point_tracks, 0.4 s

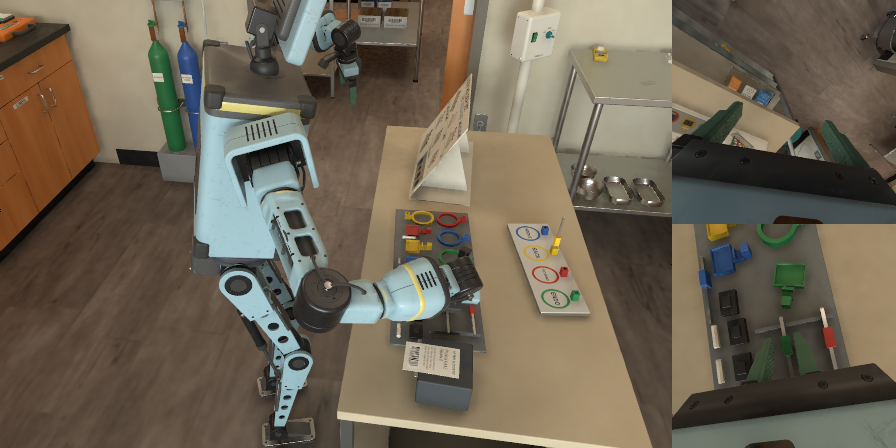R 271 188 1321, 5 37 93, 99 7 -8, 28. L 40 -448 1824, 4 63 77, -26 -74 62, 110. Base. Camera 992, -1 -80 -60
0: (454.1, 287.9, 1.209)
1: (436.8, 299.9, 1.323)
2: (456.7, 301.4, 1.319)
10: (345.8, 58.0, 1.732)
11: (341.7, 78.0, 1.865)
12: (352.2, 100.8, 1.784)
base: (0.000, 0.000, 0.000)

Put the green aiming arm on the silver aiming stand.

0: (453.4, 292.3, 1.217)
1: (436.3, 303.9, 1.331)
2: (456.1, 305.4, 1.327)
